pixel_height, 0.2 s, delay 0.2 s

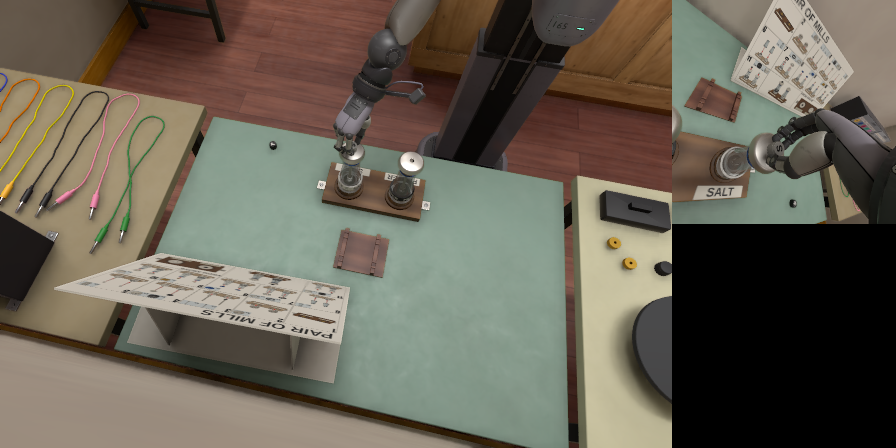R 47 700 494, 2 100 -1, -67 1 -74, 15, tips 12 24 104, 20 52 105, 4 52 105, -9 36 47. Base. Camera 897, 1 91 41, 100 -2 0

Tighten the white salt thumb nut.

R352145197500500500515t501493500i500509500m501508500r501498506 B500500500
